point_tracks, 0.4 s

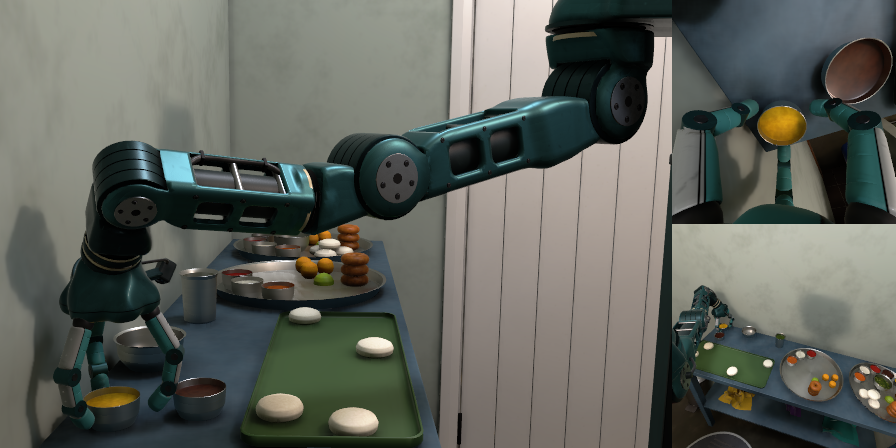R -234 184 739, -1 99 15, 60 12 -79, 68, tips 0 -43 152, 37 21 152, -37 21 153. Base. Camera 323, 1 -99 -15
0: (109.1, 286.4, 0.722)
1: (99.5, 384.5, 0.774)
2: (128.6, 411.5, 0.704)
3: (0.000, -0.043, 0.152)
4: (0.037, 0.021, 0.152)
5: (-0.037, 0.021, 0.153)
base: (0.000, 0.000, 0.000)

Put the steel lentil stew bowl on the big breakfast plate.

0: (109.6, 286.7, 0.722)
1: (101.3, 386.0, 0.771)
2: (127.3, 410.2, 0.708)
3: (0.000, -0.039, 0.152)
4: (0.033, 0.019, 0.152)
5: (-0.032, 0.018, 0.153)
